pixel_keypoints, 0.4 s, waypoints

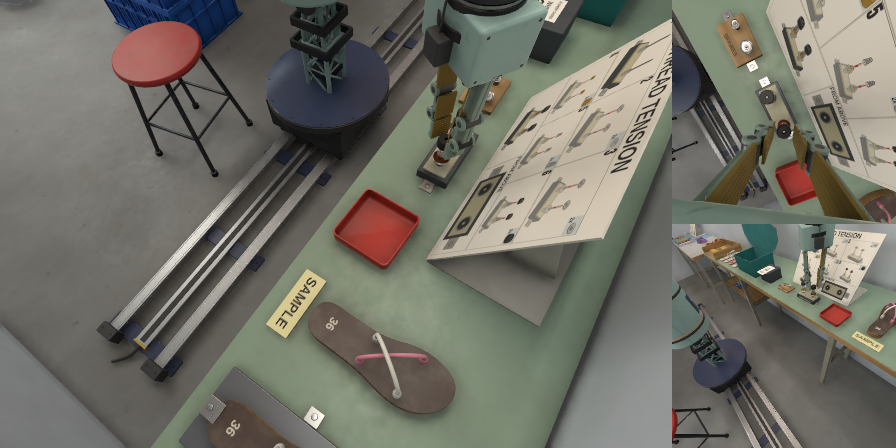R 181 -145 645, 7 46 89, 38 81 -45, 37. Camera 1381, -7 -46 -89

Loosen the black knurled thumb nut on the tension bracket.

R625279500610354492610378508
